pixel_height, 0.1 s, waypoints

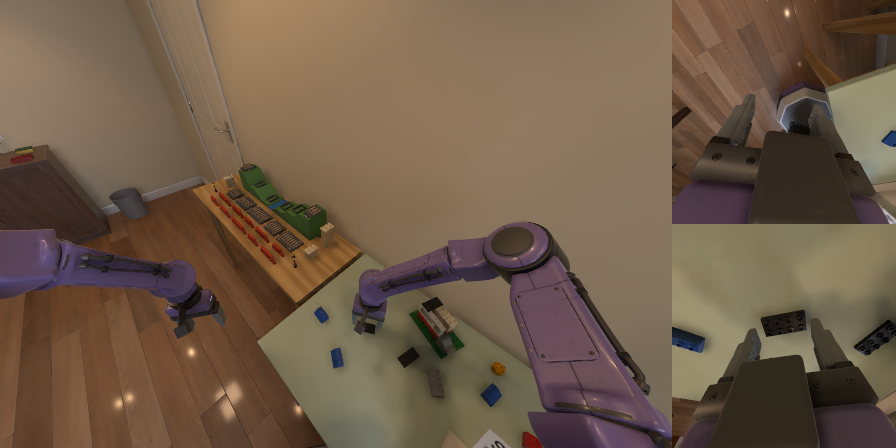R 102 731 351, 0 100 0, 97 0 -26, 68. L -369 629 301, 0 100 0, 98 0 20, 73. Base. Camera 770, 0 65 76, 100 0 0

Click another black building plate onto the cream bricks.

R366321039500500500513 L205322141 B500500500
